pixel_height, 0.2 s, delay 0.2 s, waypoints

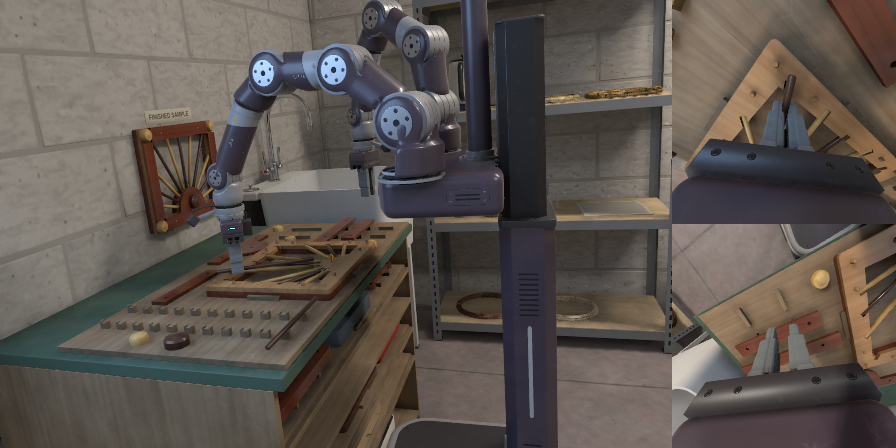R 68 279 1598, 0 100 -1, -56 -1 -83, 17. L -275 370 1249, -1 100 0, -19 0 98, 8. Base. Camera 435, -2 22 97, 99 10 0

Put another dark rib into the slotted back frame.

L242271052500500500492 B500500500
